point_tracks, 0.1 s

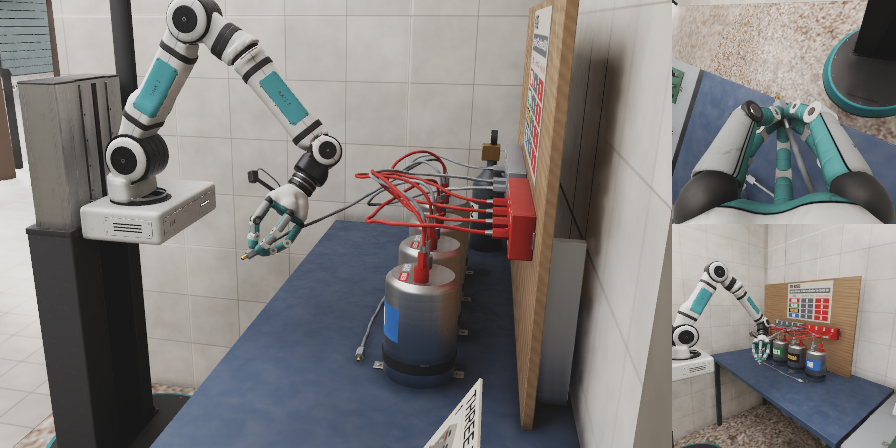R -165 48 1384, -55 81 -19, 57 53 63, 11, tips 0 -12 146, 12 -4 146, 9 11 147, -9 11 146, -11 -4 147. Base. Camera 635, 0 -96 -29
0: (289.7, 200.2, 1.407)
1: (253.4, 241.7, 1.374)
2: (262.5, 249.0, 1.393)
3: (0.000, -0.012, 0.146)
4: (0.012, -0.004, 0.146)
5: (0.009, 0.011, 0.147)
6: (-0.009, 0.011, 0.146)
7: (-0.011, -0.004, 0.147)
base: (0.000, 0.000, 0.000)

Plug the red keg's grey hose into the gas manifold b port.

0: (289.7, 199.1, 1.408)
1: (255.5, 242.2, 1.378)
2: (261.5, 246.9, 1.390)
3: (0.000, -0.001, 0.140)
4: (-0.004, 0.002, 0.135)
5: (-0.003, -0.004, 0.135)
6: (0.003, -0.004, 0.135)
7: (0.007, 0.002, 0.134)
